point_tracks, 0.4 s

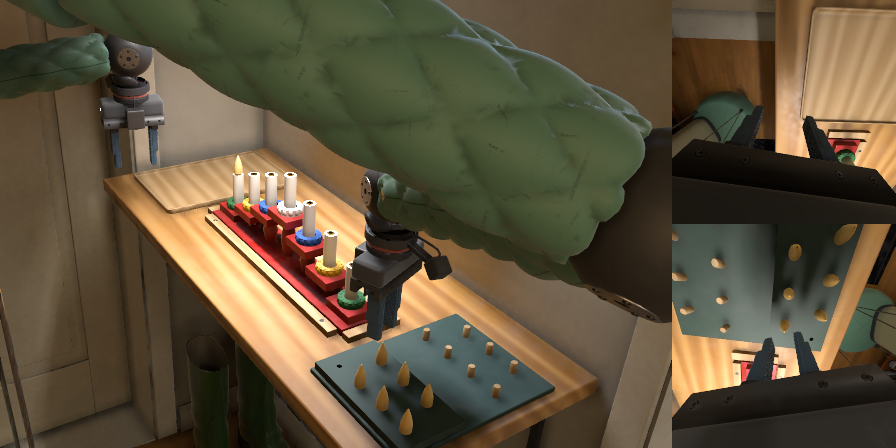R 64 139 1030, -6 88 46, -58 35 -74, 28. L -388 -126 1435, -6 88 47, 92 -13 36, 56. Base. Camera 684, 5 -88 -47
0: (388.8, 248.2, 0.974)
1: (390.0, 315.5, 1.048)
2: (371.7, 331.0, 1.012)
10: (130.2, 98.5, 1.379)
11: (154.5, 156.0, 1.449)
12: (114.5, 160.0, 1.421)
base: (0.000, 0.000, 0.000)

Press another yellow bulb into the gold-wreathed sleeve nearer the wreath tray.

0: (391.7, 255.6, 0.974)
1: (393.0, 322.5, 1.047)
2: (374.7, 338.2, 1.011)
10: (130.3, 98.7, 1.379)
11: (154.7, 156.1, 1.449)
12: (114.7, 160.1, 1.422)
